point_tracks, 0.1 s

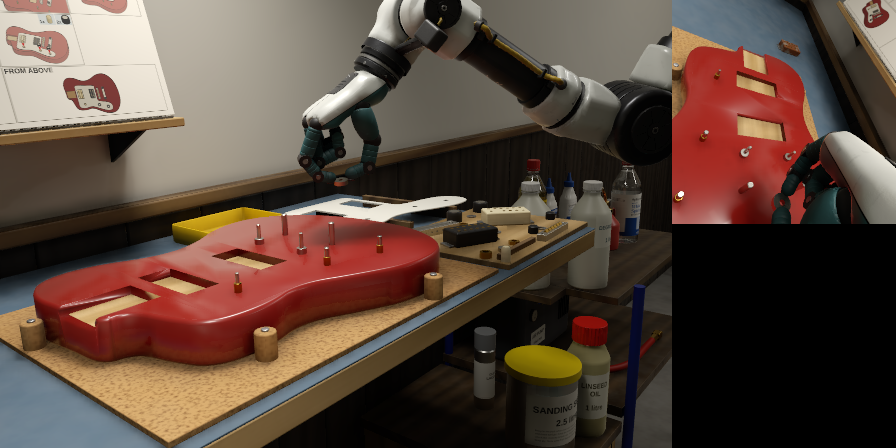R 5 -49 783, 5 97 24, -96 11 -26, 5, tips 18 33 106, 18 60 109, 6 45 62, -10 43 56, -22 42 51. Base. Camera 258, -4 -97 -24
0: (334.6, 84.1, 0.755)
1: (348.7, 182.6, 0.787)
2: (329.5, 184.4, 0.780)
3: (0.018, 0.033, 0.106)
4: (0.018, 0.060, 0.109)
5: (0.006, 0.045, 0.062)
6: (-0.010, 0.043, 0.056)
7: (-0.022, 0.042, 0.051)
base: (0.000, 0.000, 0.000)

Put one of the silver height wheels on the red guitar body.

0: (294.9, 89.0, 0.751)
1: (308.0, 187.9, 0.782)
2: (292.2, 189.4, 0.777)
3: (0.018, 0.037, 0.103)
4: (0.020, 0.053, 0.105)
5: (0.006, 0.044, 0.063)
7: (-0.021, 0.041, 0.052)
